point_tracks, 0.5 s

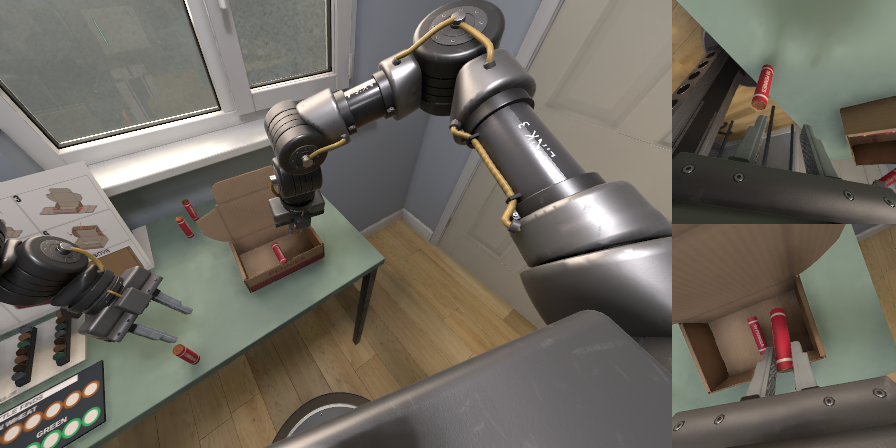R -97 7 611, -14 45 88, 91 -29 29, 19. L -304 190 463, 51 61 61, 15 -76 63, 42. Base. Camera 1386, 0 -67 -74
0: (296.2, 200.0, 0.505)
1: (288.8, 227.9, 0.605)
2: (303.7, 223.4, 0.616)
10: (107.7, 295.7, 0.391)
11: (184.6, 306.5, 0.483)
12: (166.0, 339.8, 0.444)
base: (0.000, 0.000, 0.000)

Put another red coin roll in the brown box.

0: (288.3, 207.6, 0.506)
1: (280.0, 230.1, 0.609)
2: (293.1, 224.5, 0.622)
10: (68.8, 326.7, 0.374)
11: (161.4, 325.7, 0.462)
12: (144.7, 362.5, 0.420)
